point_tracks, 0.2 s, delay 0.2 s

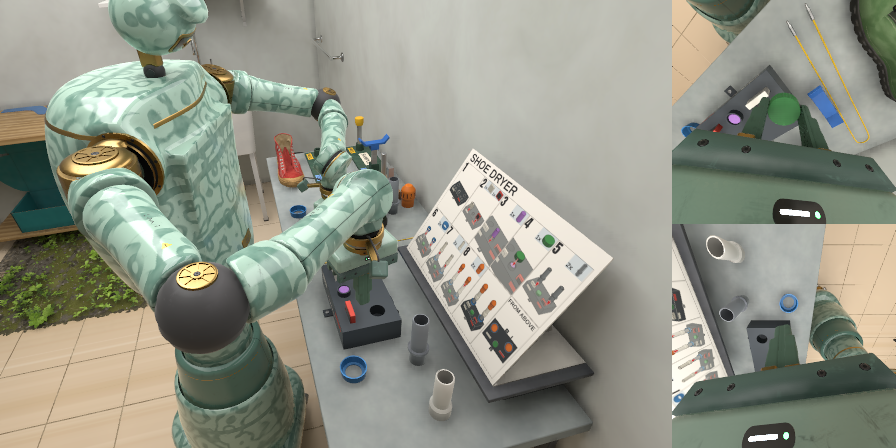R 48 129 729, 4 82 57, -89 29 -34, 0. L 1 29 1060, 4 82 57, 60 -48 65, 41. Base. Camera 772, -5 -82 -57
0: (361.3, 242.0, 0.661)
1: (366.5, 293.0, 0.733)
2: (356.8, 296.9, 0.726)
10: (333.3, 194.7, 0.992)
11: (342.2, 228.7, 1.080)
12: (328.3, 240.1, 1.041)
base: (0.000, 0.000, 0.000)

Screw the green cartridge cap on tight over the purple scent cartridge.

0: (361.2, 242.0, 0.661)
1: (366.4, 293.1, 0.733)
2: (356.7, 296.9, 0.726)
10: (338.5, 218.6, 0.917)
11: (347.1, 254.4, 1.000)
12: (333.6, 265.3, 0.969)
